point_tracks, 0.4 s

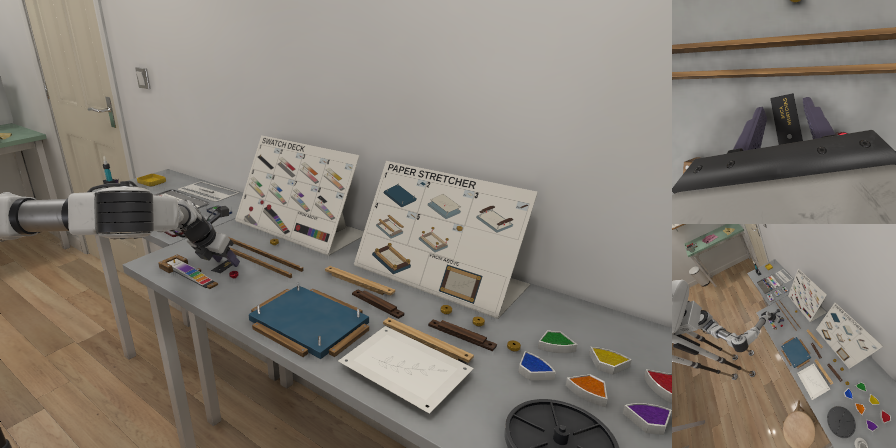R -309 101 1436, 29 54 79, 88 17 -45, 52. Base. Camera 680, -3 -91 -41
0: (204.6, 236.7, 1.342)
1: (215.8, 256.2, 1.452)
2: (235.8, 261.4, 1.420)
base: (0.000, 0.000, 0.000)

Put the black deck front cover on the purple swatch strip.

0: (204.9, 236.9, 1.342)
1: (221.3, 257.9, 1.444)
2: (230.2, 260.2, 1.430)
